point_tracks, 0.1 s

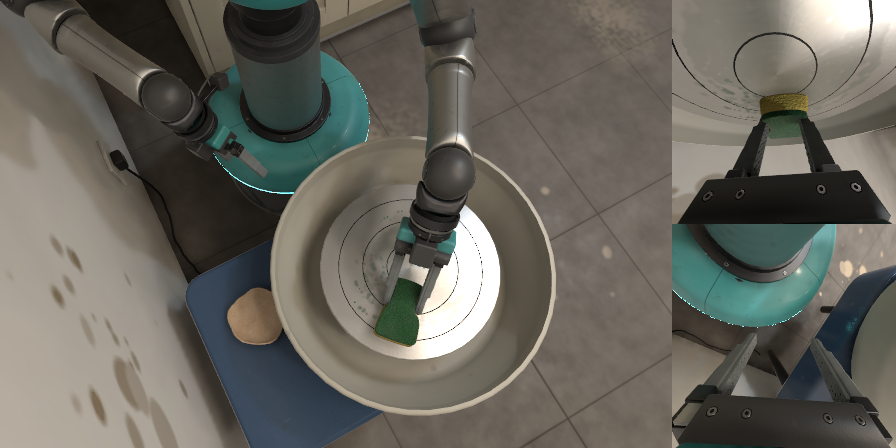R -174 -115 945, 34 32 89, 80 39 -45, 80. L 107 121 790, -19 82 53, 96 28 -9, 41. Camera 903, 1 -31 -95
0: (206.7, 131.5, 0.839)
1: (223.9, 153.1, 0.967)
2: (262.1, 171.2, 0.923)
10: (424.6, 238.2, 0.726)
11: (421.5, 305.3, 0.787)
12: (384.3, 294.1, 0.793)

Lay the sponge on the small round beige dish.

0: (206.7, 131.6, 0.839)
1: (223.8, 153.2, 0.967)
2: (262.1, 171.2, 0.923)
10: (424.1, 238.4, 0.728)
11: (419.8, 304.8, 0.790)
12: (384.5, 294.1, 0.795)
